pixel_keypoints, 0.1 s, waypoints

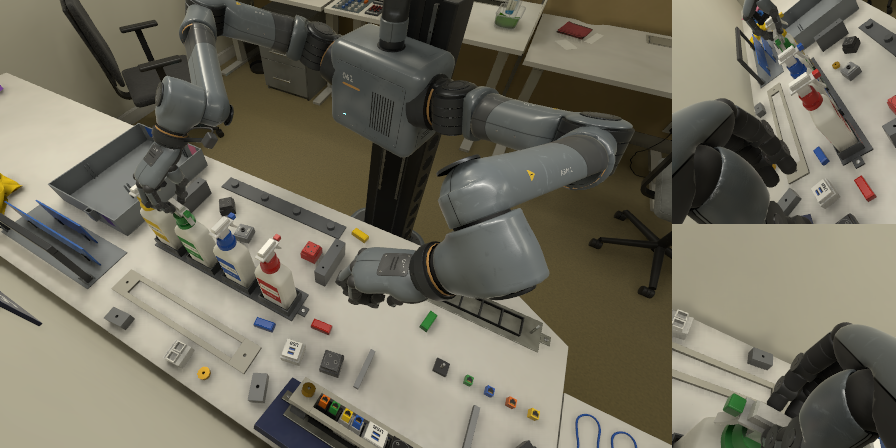R -354 -47 723, 0 60 80, -70 57 -42, 12, tips 17 32 124, 25 59 124, 6 61 124, -13 41 63. L 61 105 503, -1 61 79, 93 30 -21, 36, tips 17 -21 124, 26 -73 125, 6 -73 124, -13 -40 66. Base. Camera 794, 0 -61 -79

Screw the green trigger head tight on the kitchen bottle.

R314405499343467489334466509t501510497i500497499m500494498r500501498 L549538499557613498520592500t500501500i500500500m500500500r500500500 B500500500
